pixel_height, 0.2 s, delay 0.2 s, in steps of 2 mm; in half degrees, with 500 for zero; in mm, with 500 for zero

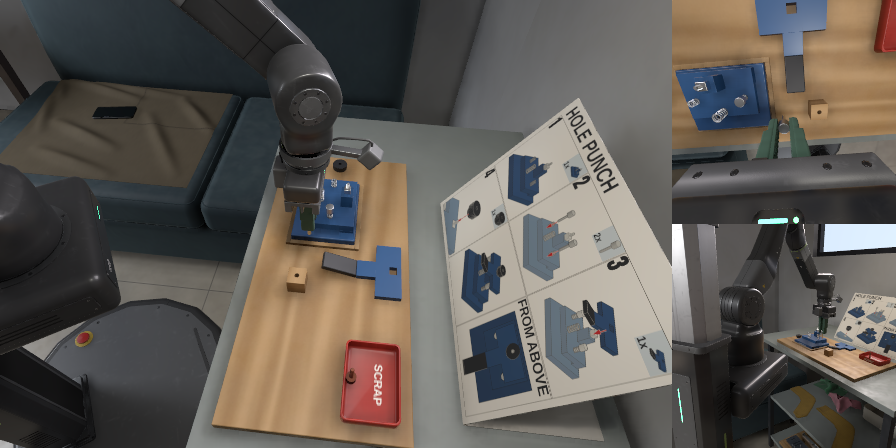R -30 466 397, 0 100 -1, -9 -1 -100, 13. Camera 1346, 2 77 64, 100 -3 0

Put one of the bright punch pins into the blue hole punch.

R327169448501500500487
